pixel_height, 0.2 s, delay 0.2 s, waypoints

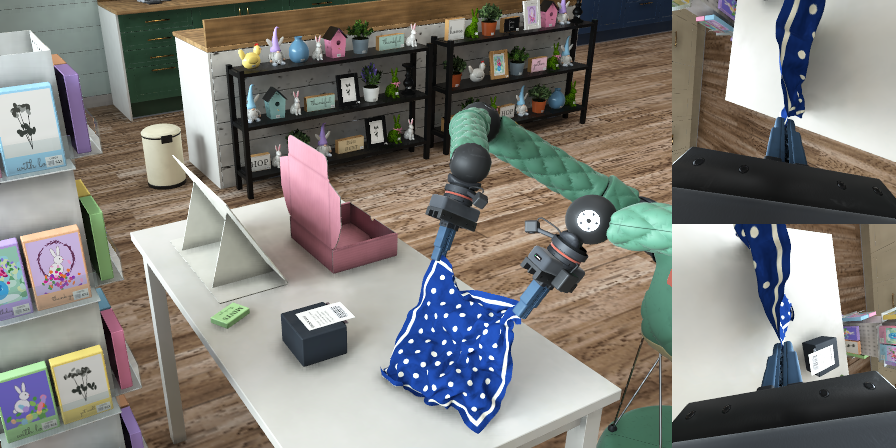R 202 722 1376, -35 85 -41, -75 -51 -42, 2. L 327 721 1150, -53 85 -7, 76 51 41, 2. Base. Camera 954, -1 42 91, 100 2 0

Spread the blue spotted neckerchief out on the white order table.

R466271169502500496498 L550326169502501498498 B500500500
